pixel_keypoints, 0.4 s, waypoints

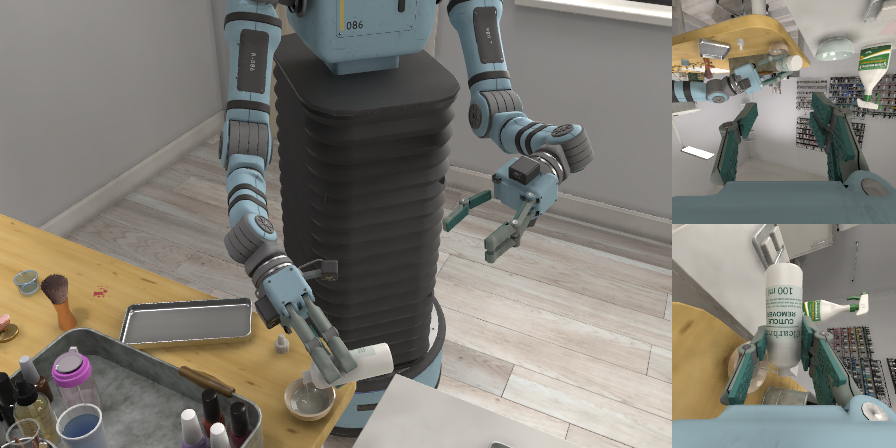R 0 192 851, 54 73 -41, 0 -49 -87, 37. L 198 13 929, -74 57 -36, 65 44 -62, 68. Camera 721, 0 -81 -58

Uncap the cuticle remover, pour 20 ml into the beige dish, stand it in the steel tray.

R454607500499720495500705507 L687445500659534500612494500
